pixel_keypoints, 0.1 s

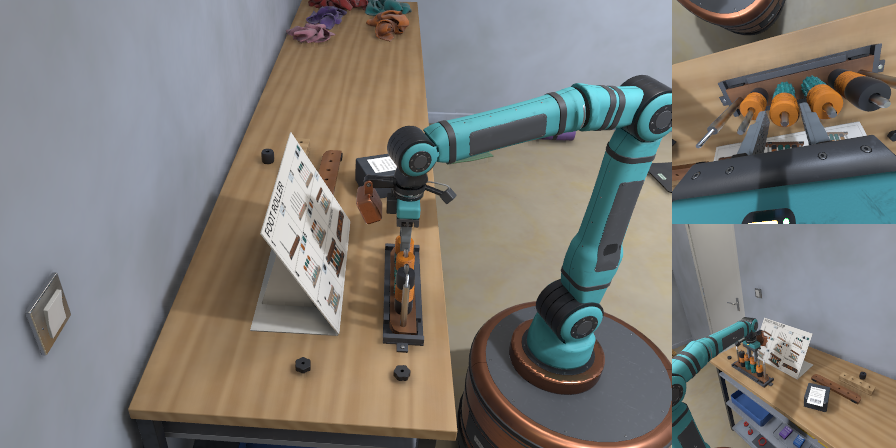R 154 34 1394, 0 81 58, -7 58 -81, 44. Base. Camera 1824, 0 -81 -58

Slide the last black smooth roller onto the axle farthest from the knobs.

R568421494 B500500500
